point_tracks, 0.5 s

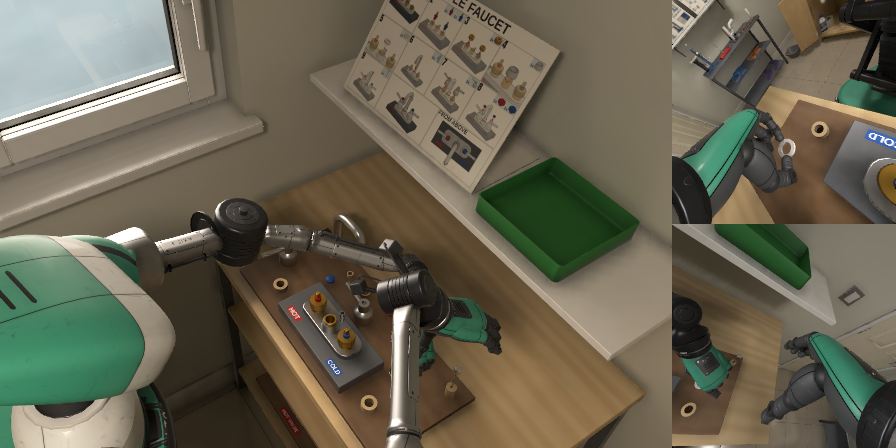R 186 193 1073, -2 68 73, 95 -21 23, 96, tips 15 -12 123, 21 106 124, 4 106 125, -13 107 122, -28 104 102. L 125 295 1310, -3 68 73, -4 -73 68, 14, tips 17 -26 107, 18 -66 108, 6 -45 64, -10 -41 57, -22 -41 52. Base. Camera 1237, 2 -69 -73
0: (462.0, 297.8, 0.986)
1: (417.0, 351.9, 1.060)
2: (482.6, 333.7, 1.087)
3: (0.015, -0.012, 0.123)
4: (0.021, 0.106, 0.124)
5: (0.004, 0.106, 0.125)
6: (-0.013, 0.107, 0.122)
7: (-0.028, 0.104, 0.102)
10: (405.2, 338.8, 1.223)
11: (397.5, 365.3, 1.321)
12: (399.3, 380.4, 1.298)
13: (0.017, -0.026, 0.107)
14: (0.018, -0.066, 0.108)
15: (0.006, -0.045, 0.064)
16: (-0.010, -0.041, 0.057)
17: (-0.022, -0.041, 0.052)
base: (0.000, 0.000, 0.000)

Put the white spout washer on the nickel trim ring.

0: (461.6, 297.5, 0.986)
1: (416.7, 351.7, 1.060)
2: (482.3, 333.4, 1.086)
10: (363.7, 292.3, 1.239)
11: (359.1, 325.0, 1.332)
12: (359.7, 333.4, 1.319)
13: (0.017, -0.029, 0.105)
14: (0.019, -0.061, 0.106)
15: (0.006, -0.045, 0.065)
16: (-0.010, -0.042, 0.057)
17: (-0.021, -0.041, 0.052)
